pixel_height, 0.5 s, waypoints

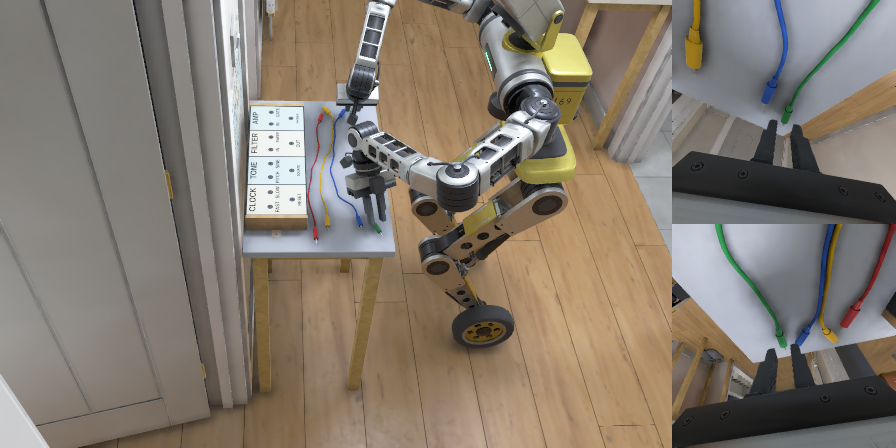R 125 1255 1494, -3 86 50, -100 0 -6, 20. L 175 1254 1082, 22 87 -45, 90 0 44, 20. Base. Camera 1293, 5 76 64, 100 -6 0

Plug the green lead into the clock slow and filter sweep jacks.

R352112013500502500500 L375224013500501501500 B500500500
